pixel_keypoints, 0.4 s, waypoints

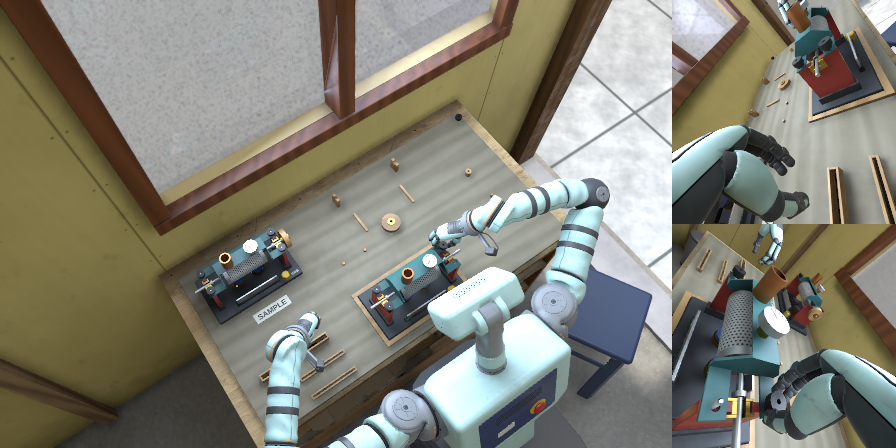R 285 54 1583, 2 41 91, -100 -7 5, 15, tips 13 26 104, 19 54 105, 6 53 105. L -63 275 1508, 2 44 90, -31 86 -41, 29, tips 13 -19 104, 20 -60 106, 6 -60 106. Base. Camera 1609, -3 -44 -90

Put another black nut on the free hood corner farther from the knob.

R613502502614530502597528502t500499500i500501500m500501500 L471640500471676499478646501t500500500i500500500 B500500500
